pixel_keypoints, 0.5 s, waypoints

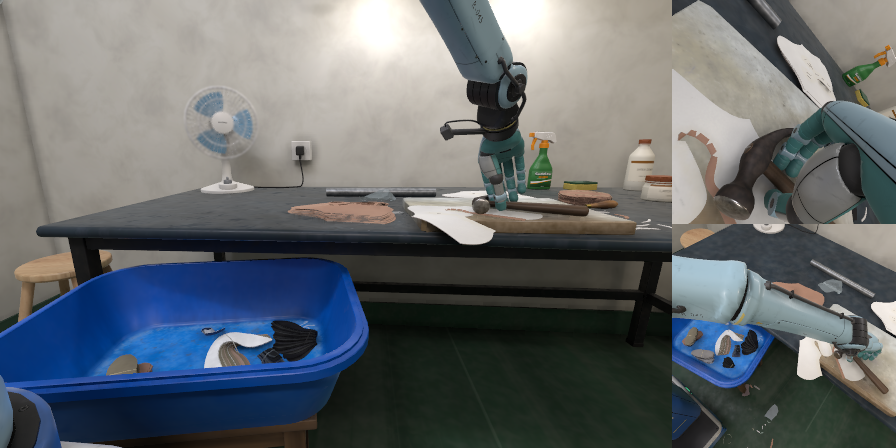R 365 -49 707, 26 96 14, 33 -22 92, 24, tips 18 36 147, 25 77 149, 5 79 149, -15 79 145, -33 82 130. Camera 865, -1 -97 -23

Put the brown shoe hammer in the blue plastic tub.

R650393503661472519660469487t502520494i500489497m500494498r500494500l501494500
